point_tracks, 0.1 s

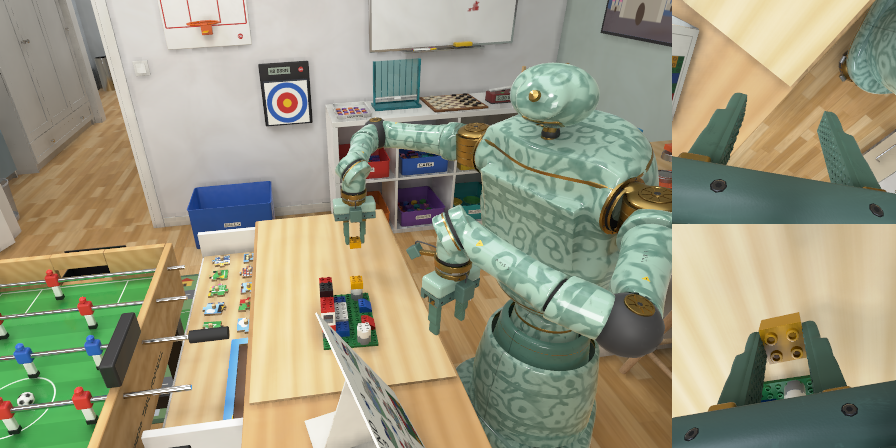R 52 42 1282, 4 87 49, 99 -9 7, 31. L 223 193 917, 5 87 49, 83 -31 47, 60. Base. Camera 780, -4 -87 -49
0: (352.8, 199.6, 1.222)
1: (344.8, 238.7, 1.280)
2: (362.7, 237.1, 1.283)
10: (451.0, 270.3, 0.859)
11: (460.3, 311.6, 0.936)
12: (431.8, 327.7, 0.899)
base: (0.000, 0.000, 0.000)

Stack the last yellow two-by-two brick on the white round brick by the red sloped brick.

0: (354.1, 209.8, 1.171)
1: (351.3, 249.8, 1.228)
2: (358.7, 249.2, 1.230)
